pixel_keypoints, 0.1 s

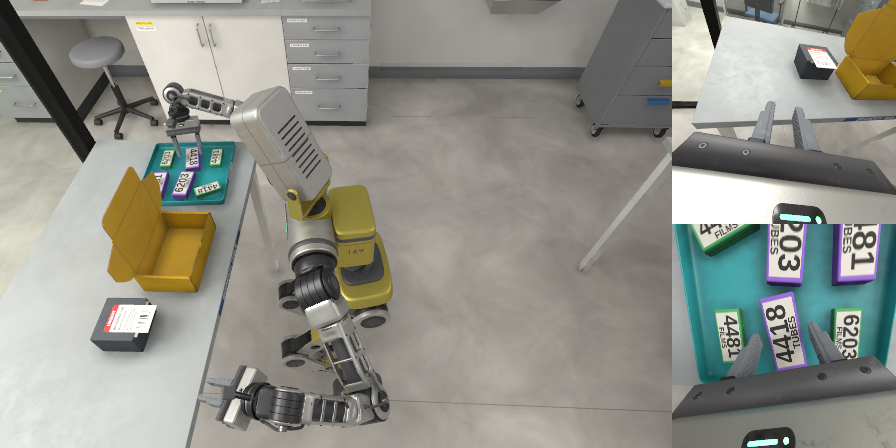R -525 -259 1496, 7 84 53, -98 17 -14, 65. L -271 356 889, -86 6 51, 30 -75 59, 26. Base. Camera 1049, -2 -62 -78

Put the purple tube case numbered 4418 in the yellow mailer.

R347351513368396511344402512 L415759500 B500500500
